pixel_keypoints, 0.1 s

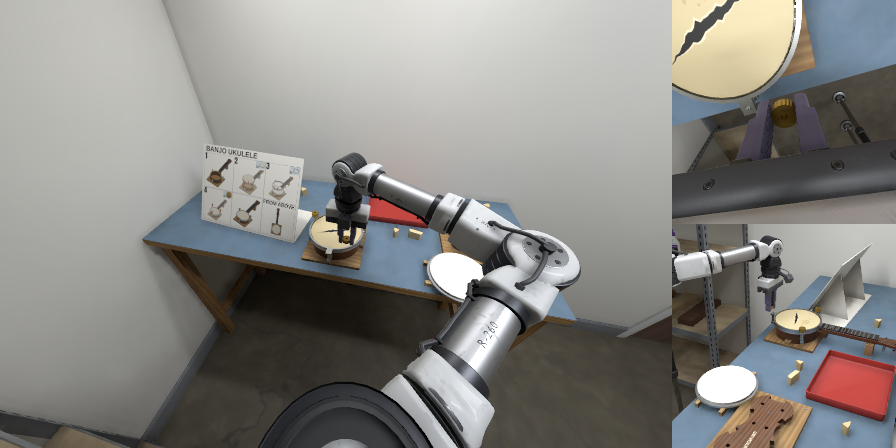R 31 45 661, 0 75 66, 96 19 -22, 22. Base. Camera 598, 0 -75 -66

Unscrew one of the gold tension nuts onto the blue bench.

R529472500523519501528523499 B500500500
